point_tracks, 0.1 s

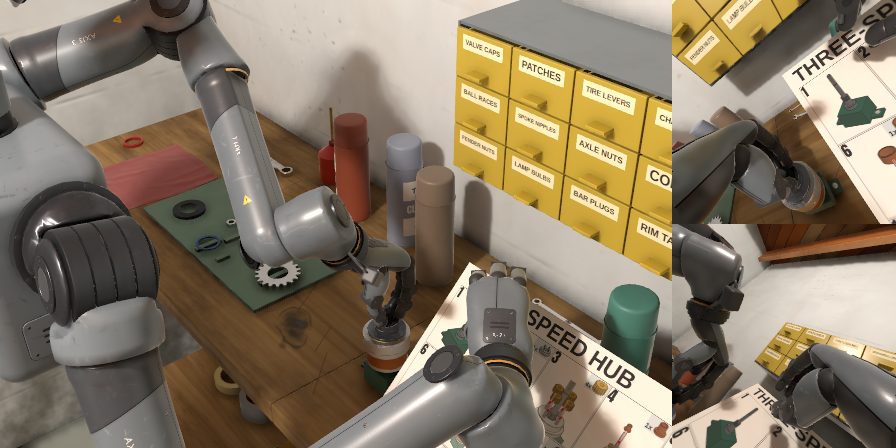R 181 95 1032, 19 2 98, 4 -100 1, 12, tips 17 32 124, 25 61 124, 6 61 124, -14 61 121. L 73 121 1184, 6 83 55, -71 42 -57, 16, tips 18 -31 124, 25 -61 125, 6 -66 125, -13 -40 61. Base. Camera 1780, -5 -84 -54
0: (485.1, 310.2, 0.914)
1: (485.9, 315.5, 1.032)
2: (487.1, 288.4, 1.032)
3: (0.017, 0.032, 0.124)
4: (0.025, 0.061, 0.124)
5: (0.006, 0.061, 0.124)
6: (-0.014, 0.061, 0.121)
10: (385.4, 238.9, 1.118)
11: (378.9, 317.1, 1.174)
12: (396.5, 304.5, 1.194)
13: (0.018, -0.031, 0.124)
14: (0.025, -0.061, 0.125)
15: (0.006, -0.066, 0.125)
16: (-0.013, -0.040, 0.061)
base: (0.000, 0.000, 0.000)

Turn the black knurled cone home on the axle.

0: (484.9, 309.5, 0.915)
1: (485.8, 315.0, 1.032)
2: (486.9, 287.9, 1.033)
3: (0.017, 0.032, 0.123)
4: (0.025, 0.061, 0.125)
5: (0.006, 0.061, 0.125)
10: (383.7, 237.9, 1.120)
11: (379.1, 311.8, 1.183)
12: (393.6, 308.2, 1.188)
13: (0.018, -0.041, 0.121)
14: (0.025, -0.056, 0.123)
15: (0.006, -0.060, 0.122)
16: (-0.013, -0.040, 0.058)
